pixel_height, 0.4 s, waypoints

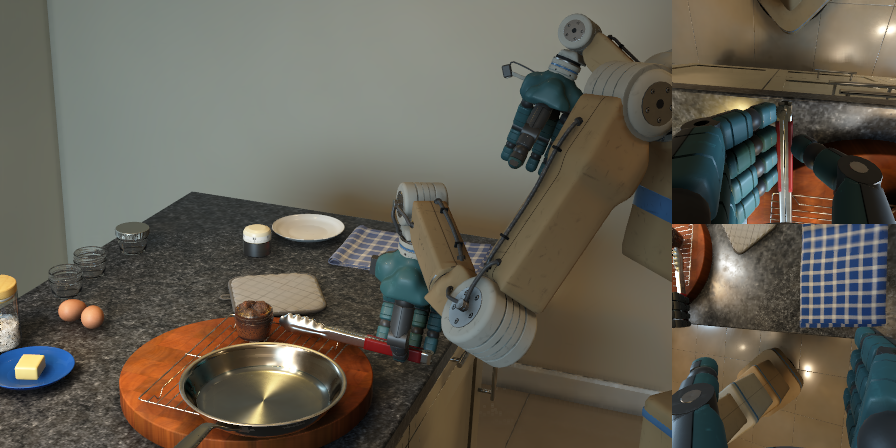R 389 627 2018, -38 91 -18, 28 30 91, 156, tips 0 -96 181, 43 93 184, 14 93 184, -14 93 184, -43 93 184. L 133 839 1611, -6 99 9, -30 7 -95, 13, tips 0 21 179, 43 -18 182, 14 -18 182, -14 -18 182, -43 -18 182. Camera 908, 1 36 93, 100 -2 0

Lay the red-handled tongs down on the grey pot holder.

R522156281500500500500 L404342069524501492487t500487496i500506498m500506498r500506498l500506498
